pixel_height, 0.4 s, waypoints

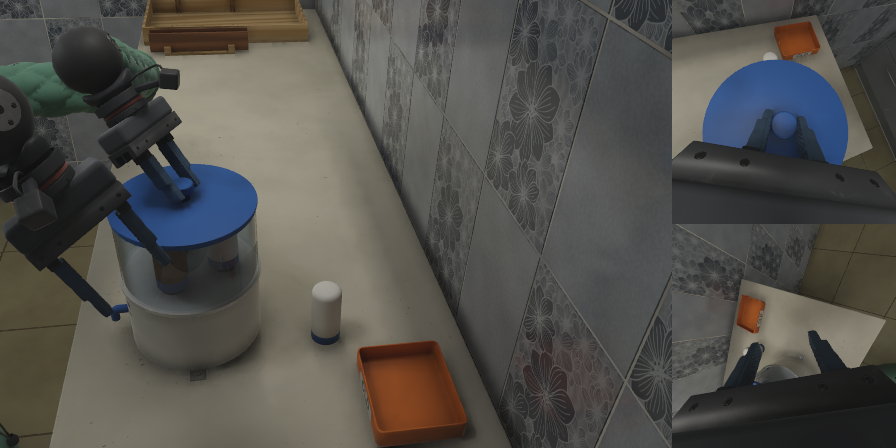R -201 447 513, 53 85 -5, -68 39 -63, 66. L -202 498 773, 55 81 -20, -34 0 -94, 33. Base. Camera 769, 2 58 81, 100 -3 0

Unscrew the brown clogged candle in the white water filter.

R131276321502501501500 L180151305500494501468 B500500500
